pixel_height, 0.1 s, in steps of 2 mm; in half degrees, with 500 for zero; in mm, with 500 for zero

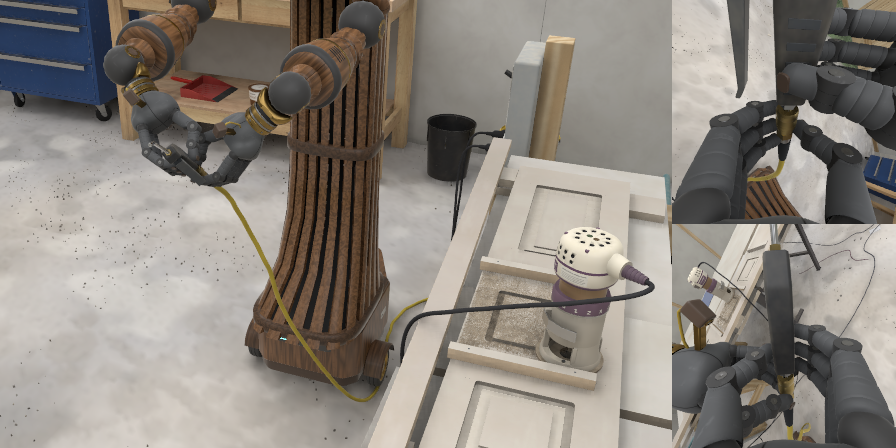R -262 576 1320, 55 55 -63, -81 53 -24, 17, tips 0 -19 144, 23 17 146, 0 16 146, -23 16 146. L -238 621 1367, -72 70 3, -52 -57 64, 13, tips 0 18 144, 23 -12 146, 0 -13 146, -23 -10 146. Camera 1611, 1 47 88, 100 -3 0

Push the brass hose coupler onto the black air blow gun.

R183162513501499501485t500535480i500481492m500480492r500480492 L199169499498499501487t500468481i500514494m500517493r500518491
